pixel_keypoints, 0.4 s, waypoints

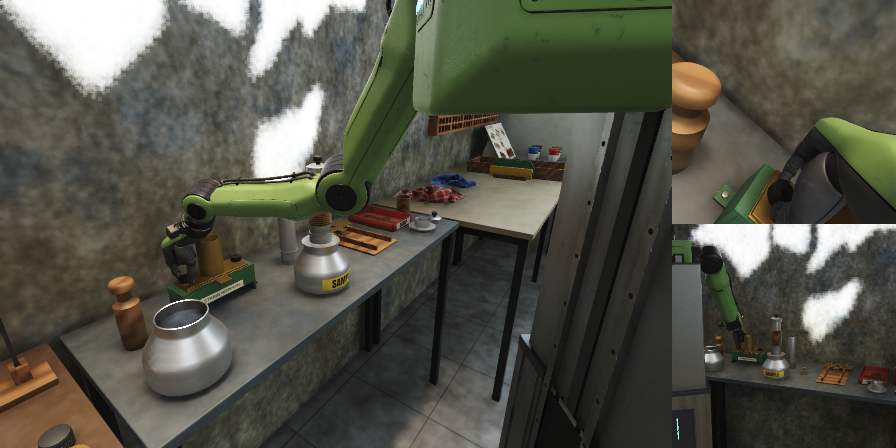R -348 122 798, 3 93 37, -86 -17 49, 10, tips 12 29 124, 16 64 125, 7 45 63, -10 43 56. Base. Camera 480, -2 -94 -34

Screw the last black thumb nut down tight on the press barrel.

R338505501352579504347575497t502505499i501495499m500500500r500500500 B500500500
